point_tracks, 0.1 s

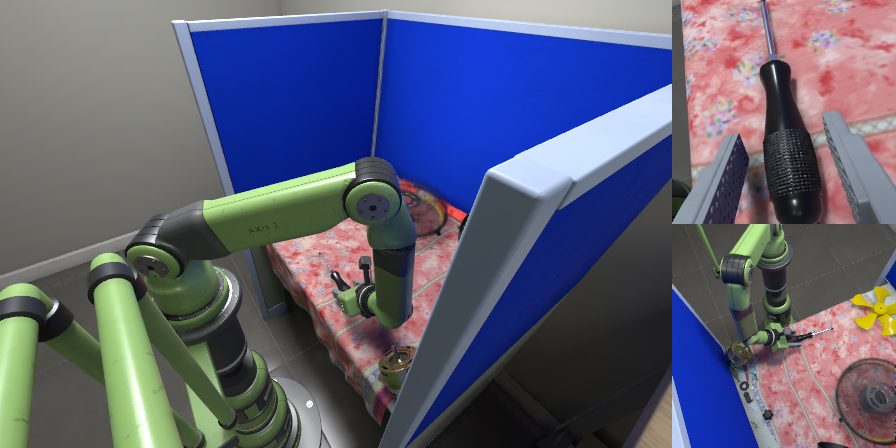R 25 171 754, -36 5 93, 89 -30 35, 52. Camera 645, 0 -76 -65
0: (364.9, 296.2, 0.642)
1: (332.3, 292.7, 0.741)
2: (356.0, 282.4, 0.766)

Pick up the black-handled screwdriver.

0: (363.9, 298.3, 0.651)
1: (331.9, 294.7, 0.751)
2: (355.3, 284.4, 0.776)
